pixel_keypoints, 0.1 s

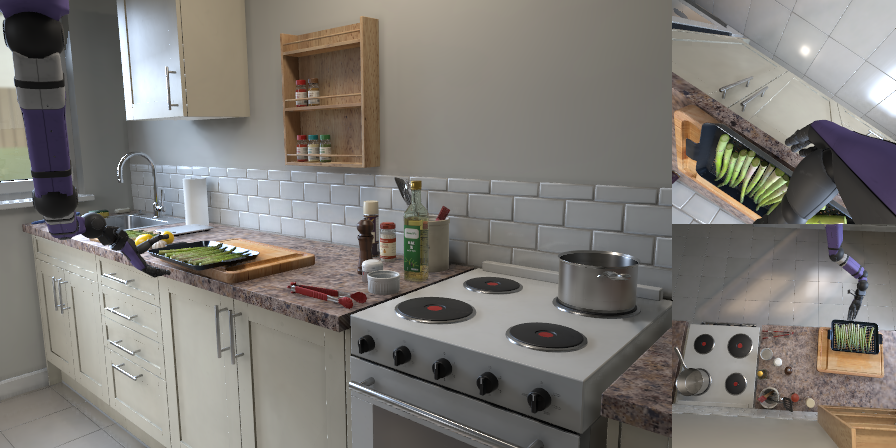R -529 97 1739, 80 -11 59, 2 99 16, 93, tips 15 -10 122, 21 104 119, 4 105 123, -13 106 120, -28 101 98. Base. Camera 1345, -2 -99 -16

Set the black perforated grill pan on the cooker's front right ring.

R292553501330518501332571501t500500500i500500500m500500500r500500500l500500500 B500500500
